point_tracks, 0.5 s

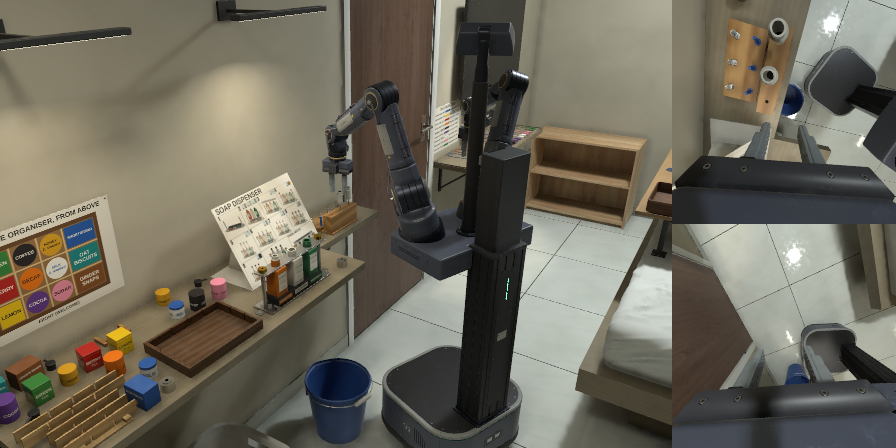R 597 -306 2550, 2 91 41, 59 32 -74, 55. L 10 -134 2209, 3 92 40, 90 15 -41, 39. Base. Camera 982, -2 -91 -41
0: (470.6, 128.3, 2.500)
1: (462.1, 152.6, 2.577)
2: (475.0, 156.5, 2.522)
10: (336.6, 158.8, 2.162)
11: (344.3, 189.5, 2.197)
12: (330.7, 187.6, 2.222)
base: (0.000, 0.000, 0.000)

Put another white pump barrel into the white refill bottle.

0: (470.6, 128.3, 2.501)
1: (462.1, 152.7, 2.578)
2: (475.0, 156.6, 2.523)
10: (337.8, 153.3, 2.234)
11: (344.5, 183.5, 2.266)
12: (332.6, 180.8, 2.298)
